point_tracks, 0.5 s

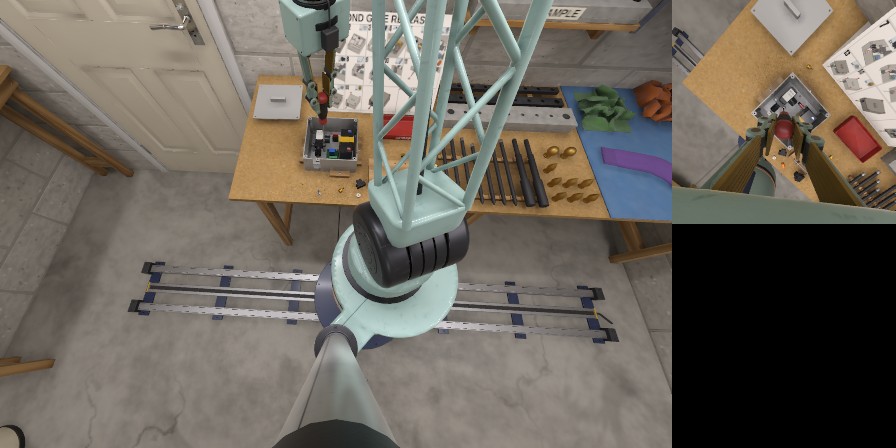R -41 -348 682, 0 36 93, 81 -54 21, 28. Base. Head -45 69. Camera 1557, 0 -36 -93
0: (317.4, 56.8, 0.570)
1: (313.1, 103.3, 0.677)
2: (327.4, 95.9, 0.687)
base: (0.000, 0.000, 0.000)
head: (-0.787, 1.199)

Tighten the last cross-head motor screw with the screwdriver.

0: (317.4, 55.9, 0.567)
1: (318.2, 101.1, 0.676)
2: (322.3, 96.7, 0.682)
